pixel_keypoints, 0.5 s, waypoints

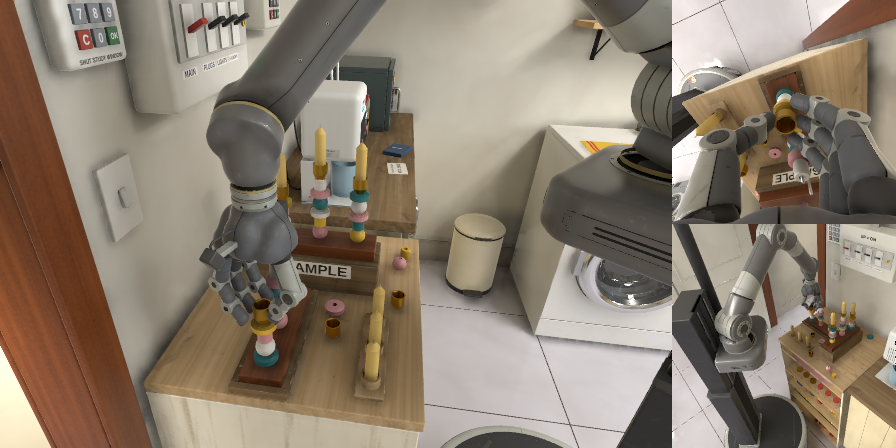R -111 124 640, -2 88 48, -87 -25 43, 23, tips 0 -22 175, 30 17 176, 0 25 179, -30 16 176. Base. Camera 564, 2 -87 -48

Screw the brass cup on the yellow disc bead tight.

R421519500439628498415612503t500498500i500502500m500502500r500503500 B500500500
